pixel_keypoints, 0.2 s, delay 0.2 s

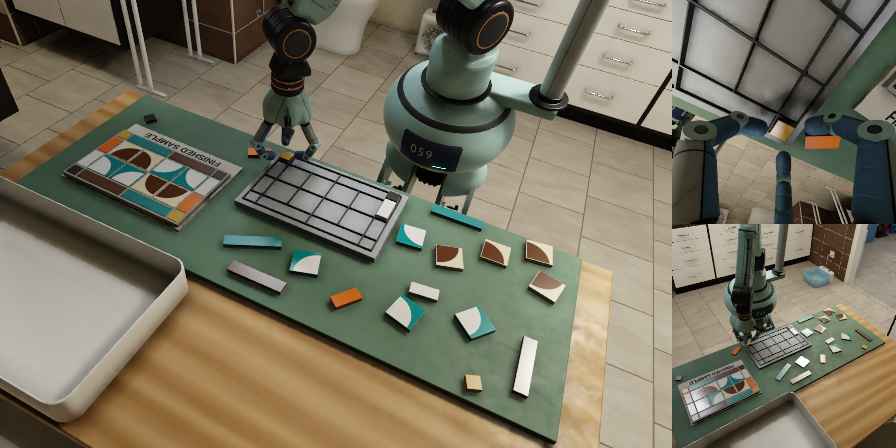R -102 -144 991, -10 68 72, -90 -37 23, 43, tips 0 -28 133, 28 17 134, -25 14 132. Base. Camera 1516, 9 -69 -72

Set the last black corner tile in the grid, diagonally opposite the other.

R451315498461399499437384498t500500500i496497499m500500500 B500500500
